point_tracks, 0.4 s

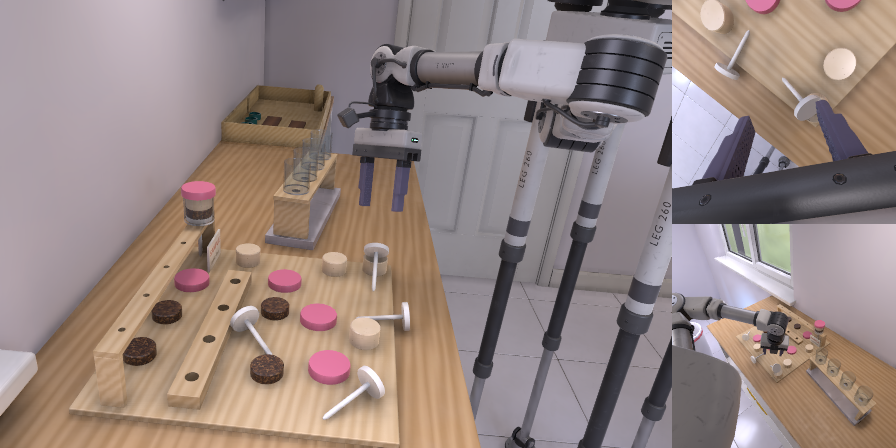R 76 -38 949, -9 99 13, -72 -15 68, 61. Base. Camera 515, 7 -91 -42
0: (387.3, 129.4, 0.933)
1: (399.0, 203.8, 0.921)
2: (362.1, 197.7, 0.976)
base: (0.000, 0.000, 0.000)

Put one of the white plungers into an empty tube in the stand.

0: (385.6, 146.6, 0.975)
1: (401.9, 217.4, 0.973)
2: (356.1, 212.8, 0.988)
